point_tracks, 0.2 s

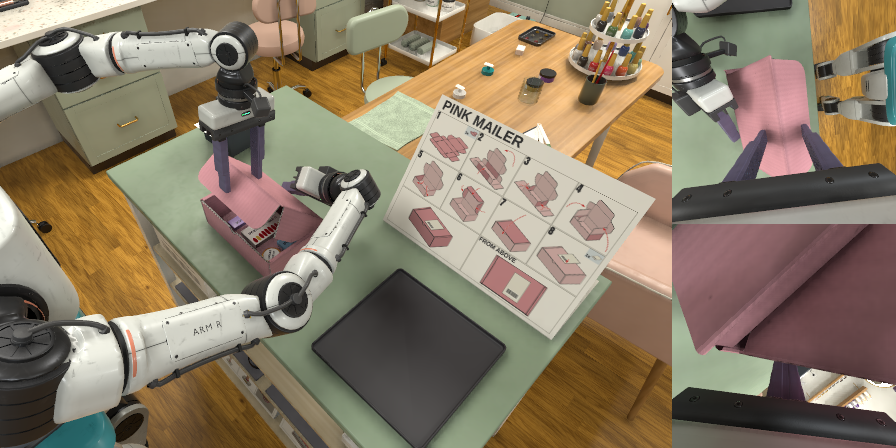R -112 -83 1067, -61 -8 79, -73 -32 -60, 0. L -185 -90 902, -10 73 67, -72 42 -56, 63. Base. Camera 776, 0 -68 -74
0: (316.6, 187.7, 0.972)
1: (289.9, 188.5, 1.073)
2: (283.0, 185.3, 1.061)
10: (237.5, 122.7, 0.821)
11: (221.9, 184.7, 0.878)
12: (257.4, 169.3, 0.925)
base: (0.000, 0.000, 0.000)

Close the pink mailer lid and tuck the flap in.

0: (316.9, 187.9, 0.972)
1: (290.2, 188.7, 1.073)
2: (283.3, 185.4, 1.061)
10: (233.4, 131.4, 0.827)
11: (224.9, 191.5, 0.894)
12: (259.3, 172.4, 0.934)
